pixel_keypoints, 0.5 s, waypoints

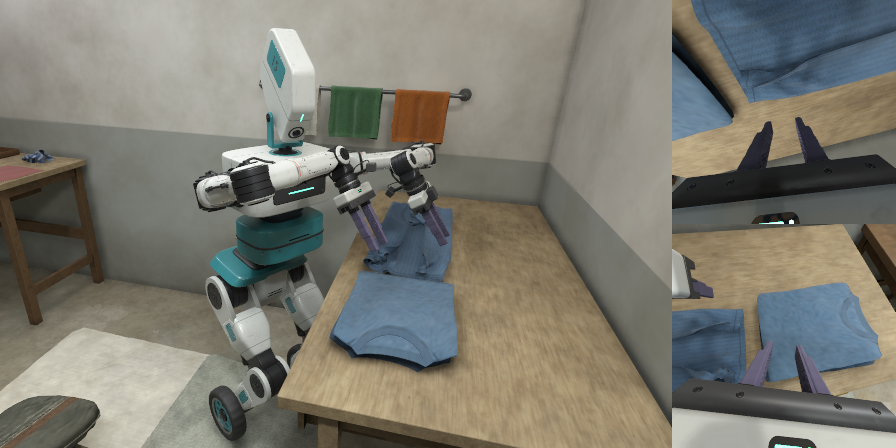R 115 53 1165, 45 89 5, -54 32 -78, 42. L 327 40 1287, 51 84 20, 35 -42 84, 42. Base. Camera 1432, 3 -92 -38

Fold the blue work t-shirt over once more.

R517489604540533614531547612 L585505475605546482603565474 B500500500
